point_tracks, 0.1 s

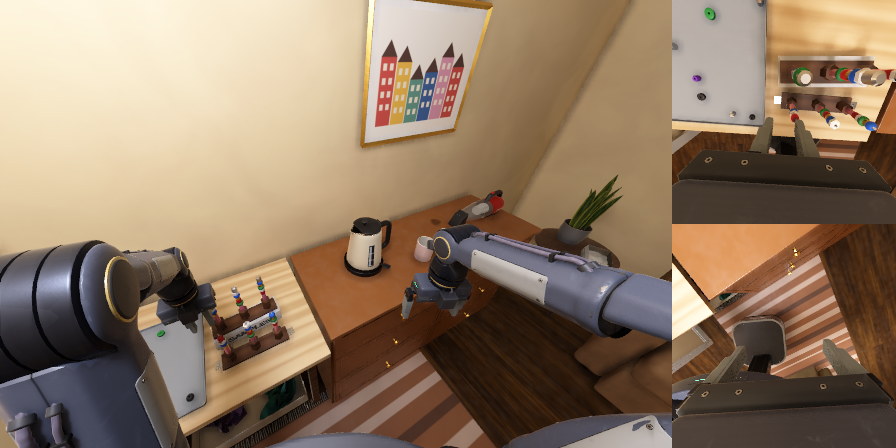R 232 216 556, 0 80 60, 100 -3 4, 110. L -356 268 598, 0 80 60, 89 -27 36, 31. Base. Camera 1568, 0 -80 -60
0: (442.1, 278.7, 0.484)
1: (402.6, 311.5, 0.554)
2: (454.1, 308.9, 0.559)
10: (183.3, 296.0, 0.526)
11: (211.9, 319.3, 0.607)
12: (190.9, 327.5, 0.589)
base: (0.000, 0.000, 0.000)

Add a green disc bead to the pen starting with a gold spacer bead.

0: (441.8, 278.4, 0.485)
1: (402.4, 311.2, 0.554)
2: (453.9, 308.7, 0.559)
10: (165.4, 295.7, 0.539)
11: (195.6, 318.7, 0.619)
12: (174.6, 326.7, 0.601)
